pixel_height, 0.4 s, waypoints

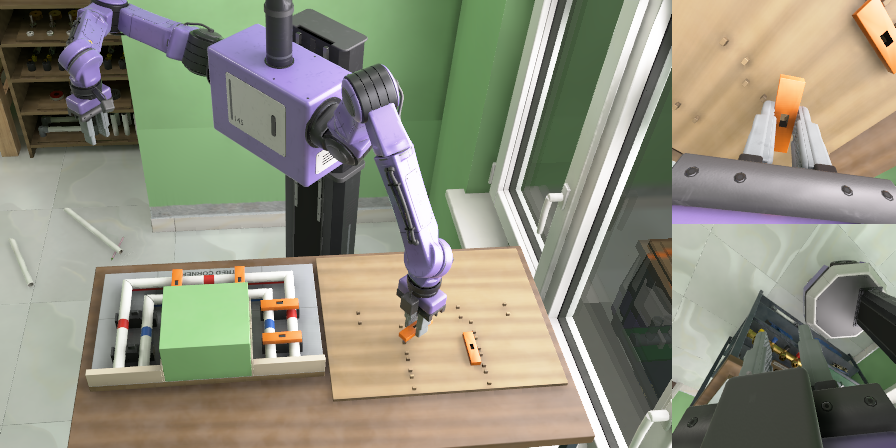R -529 1146 1487, 0 100 1, 59 0 81, 31. L 225 1277 1032, 1 100 0, 65 -1 -76, 21. Base. Camera 1349, 3 69 72, 100 -4 0

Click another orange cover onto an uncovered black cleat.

R096134203500500500500 L356318118500425501479 B500500500
